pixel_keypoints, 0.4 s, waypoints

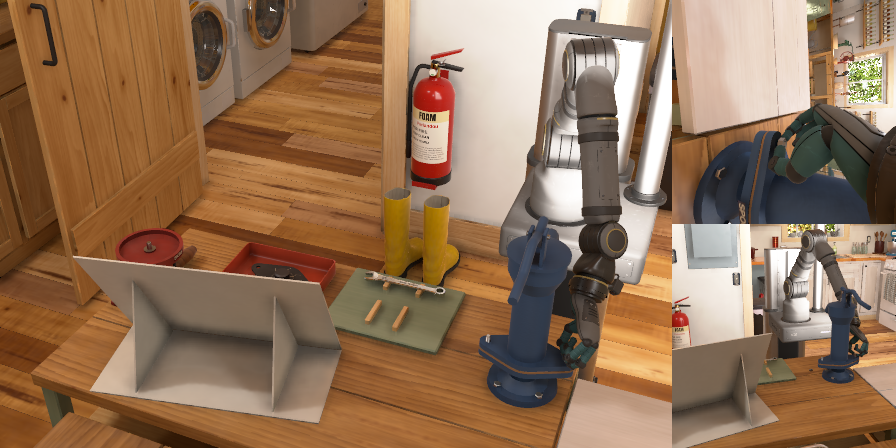R 385 233 1421, -48 76 43, 8 53 -84, 3, tips 15 28 89, 15 49 91, 5 37 58. Base. Camera 1035, -2 -85 -53

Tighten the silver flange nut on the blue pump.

R759638480727696500722703506t500506498i501494497m500500497 B500500500
